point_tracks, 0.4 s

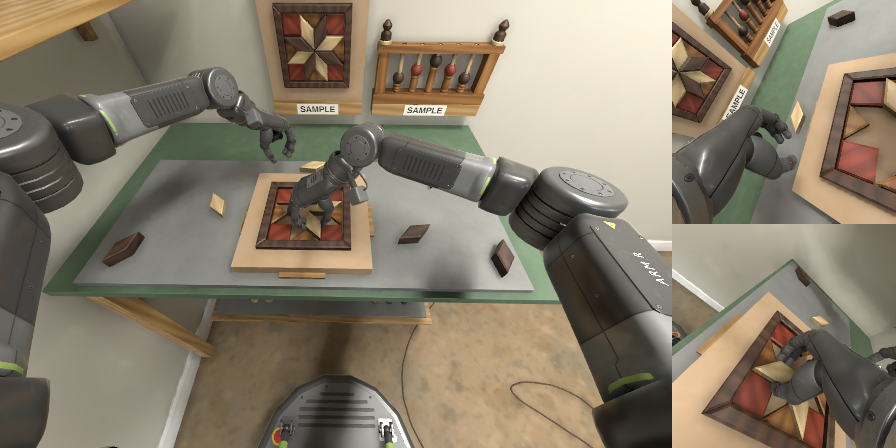R -54 -4 587, 0 62 78, -100 3 -2, 31, tips 14 23 124, 24 69 125, 6 68 125, -10 43 56, -22 41 51. L -148 -183 672, 0 62 78, -72 54 -43, 26, tips 15 -26 124, 24 -67 125, 6 -67 125, -10 -40 66, -22 -39 60. Base. Head 1 47. Camera 517, 0 -62 -78
0: (307.3, 182.4, 0.493)
1: (322.6, 220.9, 0.587)
2: (300.7, 221.5, 0.586)
3: (0.014, 0.023, 0.124)
4: (0.024, 0.069, 0.125)
5: (0.006, 0.068, 0.125)
6: (-0.010, 0.043, 0.056)
7: (-0.022, 0.041, 0.051)
10: (270.0, 110.0, 0.578)
11: (272.0, 157.7, 0.662)
12: (286.1, 150.3, 0.682)
13: (0.015, -0.026, 0.124)
14: (0.024, -0.067, 0.125)
15: (0.006, -0.067, 0.125)
16: (-0.010, -0.040, 0.066)
17: (-0.022, -0.039, 0.060)
base: (0.000, 0.000, 0.000)
head: (0.013, 0.824)

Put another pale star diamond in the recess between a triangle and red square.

0: (307.2, 182.4, 0.493)
1: (323.5, 220.9, 0.588)
2: (299.7, 221.6, 0.586)
3: (0.014, 0.020, 0.124)
4: (0.024, 0.072, 0.125)
5: (0.006, 0.071, 0.125)
6: (-0.011, 0.043, 0.056)
7: (-0.021, 0.041, 0.051)
10: (283.2, 106.7, 0.589)
11: (282.9, 156.5, 0.667)
12: (297.7, 144.6, 0.700)
13: (0.015, -0.017, 0.124)
14: (0.024, -0.076, 0.125)
15: (0.006, -0.075, 0.125)
17: (-0.021, -0.039, 0.060)
